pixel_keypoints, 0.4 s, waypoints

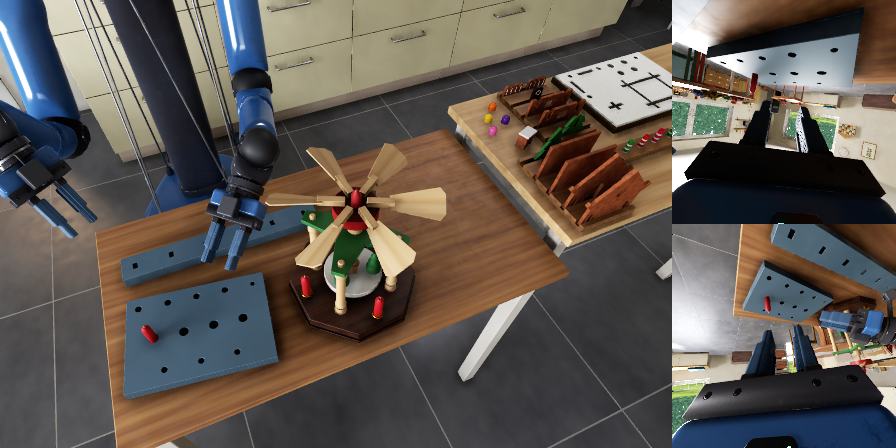R -425 -1 730, 54 75 39, 56 -66 50, 28. L -213 66 809, -30 95 -11, 94 28 -21, 37. Base. Camera 1512, -1 -61 -79

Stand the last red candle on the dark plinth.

R186411500 L337511429326618429298601432 B500500500
